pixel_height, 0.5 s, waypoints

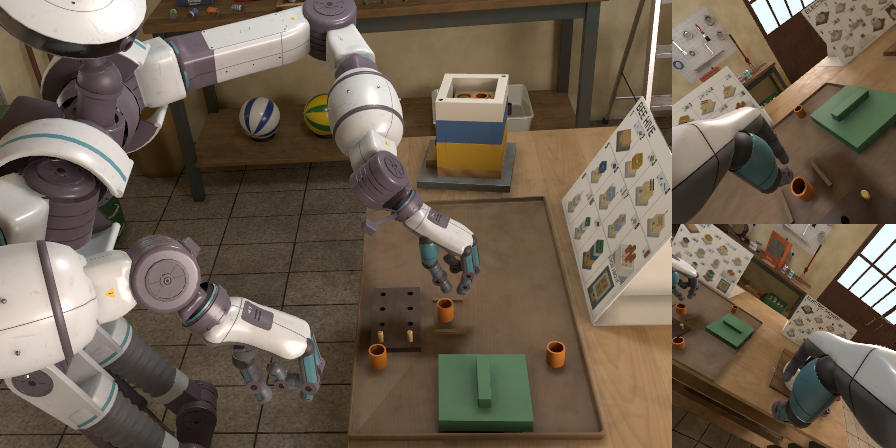R -148 773 732, -1 100 0, 100 1 -9, 21, tips 21 29 153, 23 86 155, 9 55 93. L 125 963 1150, 9 99 -4, -95 10 30, 0, tips 21 -44 153, 24 -73 155, 9 -55 93. Base. Camera 1054, -6 57 82, 99 10 0

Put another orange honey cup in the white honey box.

R284389281500500500499t500500500i500500500m500500500 L453298054499499501500t500500500i500500500m500501500 B500500500
